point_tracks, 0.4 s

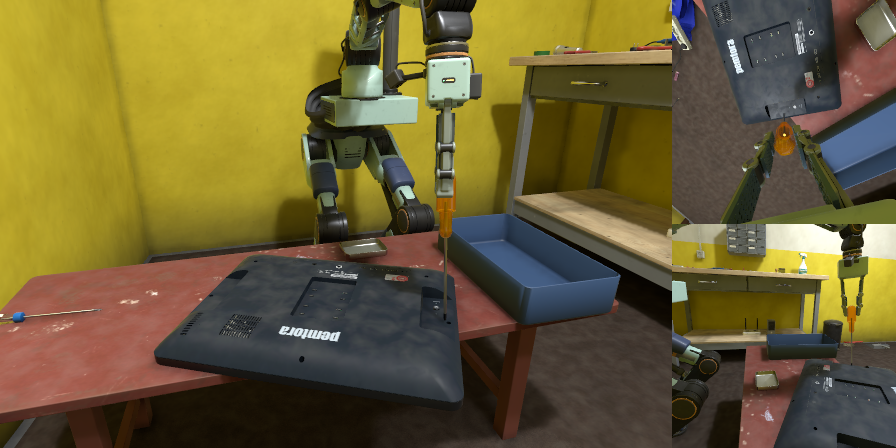R 175 -68 664, 3 98 21, 18 -22 96, 32. Camera 443, -1 -93 -36
0: (444.5, 104.6, 0.639)
1: (444.0, 183.3, 0.640)
2: (441.6, 179.5, 0.689)

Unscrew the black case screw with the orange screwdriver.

0: (443.4, 104.1, 0.649)
1: (437.1, 180.3, 0.670)
2: (446.2, 179.2, 0.680)
